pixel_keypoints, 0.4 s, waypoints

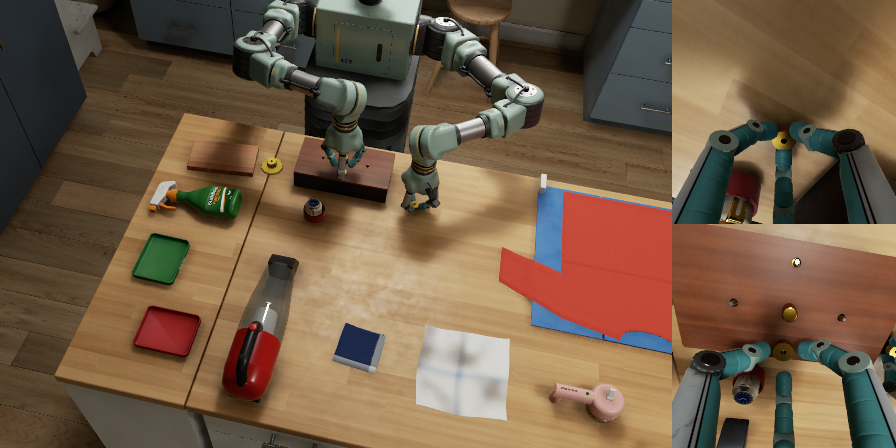R 17 -148 1776, -3 59 81, 83 47 -31, 32, tips 0 -24 146, 21 12 147, -21 12 147. L 207 -51 1815, -4 59 81, -68 58 -46, 17, tips 0 15 146, 13 -8 146, -17 -10 146. Base. Camera 1439, 3 -59 -80

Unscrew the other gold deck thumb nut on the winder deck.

R507372509495413509515427507t500500500i500500500m500500500 L584425500575473502580467498t499487494i483507491m521512488 B500499500
